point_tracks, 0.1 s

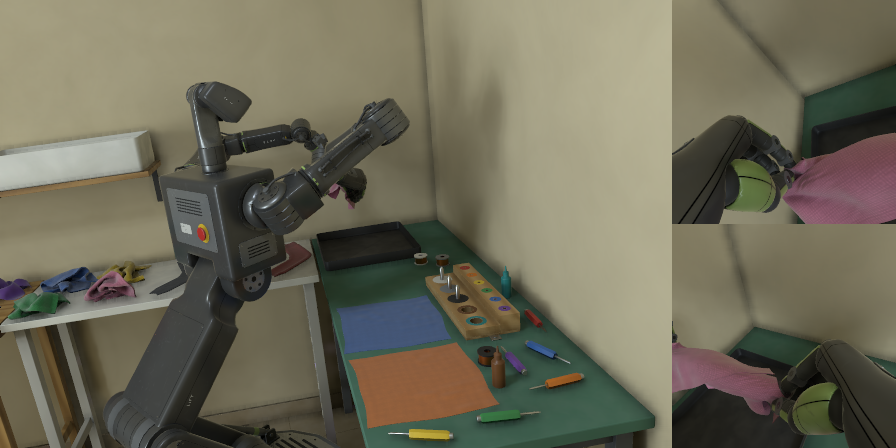R 42 -100 1753, -9 55 83, 94 -22 24, 0, tips 16 46 123, 22 53 126, 3 45 125, -13 47 122, -28 49 109. L 15 -161 1968, 19 92 33, -82 33 -47, 0, tips 17 -50 121, 24 -58 126, 3 -53 125, -13 -49 122, -27 -50 109. Base. Camera 663, -12 -95 -29
0: (352.8, 166.7, 1.653)
1: (345.4, 191.6, 1.751)
2: (351.5, 190.3, 1.756)
3: (0.016, 0.046, 0.123)
4: (0.022, 0.053, 0.126)
5: (0.003, 0.045, 0.125)
6: (-0.013, 0.047, 0.122)
7: (-0.028, 0.049, 0.109)
10: (332.6, 143.6, 1.929)
11: (336.9, 177.8, 1.963)
12: (341.6, 176.1, 1.973)
13: (0.017, -0.050, 0.121)
14: (0.024, -0.058, 0.126)
15: (0.003, -0.053, 0.125)
16: (-0.013, -0.049, 0.122)
17: (-0.027, -0.050, 0.109)
base: (0.000, 0.000, 0.000)

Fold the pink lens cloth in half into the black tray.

0: (353.0, 165.2, 1.654)
1: (345.5, 190.5, 1.751)
2: (351.7, 189.2, 1.756)
3: (0.021, 0.082, 0.100)
4: (0.018, 0.026, 0.113)
5: (0.006, 0.035, 0.119)
6: (-0.012, 0.048, 0.122)
10: (332.6, 144.1, 1.930)
11: (337.1, 178.3, 1.963)
12: (341.8, 176.6, 1.972)
13: (0.020, -0.078, 0.103)
14: (0.019, -0.033, 0.115)
15: (0.004, -0.042, 0.120)
16: (-0.013, -0.048, 0.122)
17: (-0.027, -0.051, 0.109)
